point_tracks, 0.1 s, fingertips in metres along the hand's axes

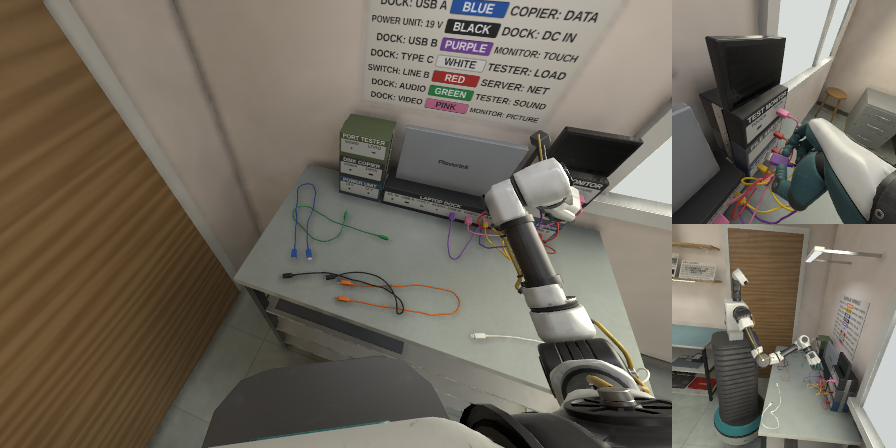R 496 -47 653, 10 19 98, 99 4 -11, 5, tips 18 32 107, 18 59 109, 7 45 63, -10 43 56, -22 42 51. Base. Head -6 51. Camera 1493, 0 -62 -78
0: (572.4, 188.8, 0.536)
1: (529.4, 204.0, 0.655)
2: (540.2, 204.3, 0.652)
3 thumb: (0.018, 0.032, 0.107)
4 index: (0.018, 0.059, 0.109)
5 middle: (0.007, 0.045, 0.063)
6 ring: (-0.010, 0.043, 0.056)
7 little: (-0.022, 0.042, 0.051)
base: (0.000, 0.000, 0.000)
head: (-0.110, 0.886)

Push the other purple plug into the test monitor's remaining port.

0: (581.1, 185.5, 0.546)
1: (541.8, 200.4, 0.664)
2: (550.8, 201.5, 0.660)
3 thumb: (0.021, 0.054, 0.094)
4 index: (0.023, 0.038, 0.094)
5 middle: (0.007, 0.044, 0.063)
6 ring: (-0.010, 0.044, 0.055)
7 little: (-0.021, 0.042, 0.051)
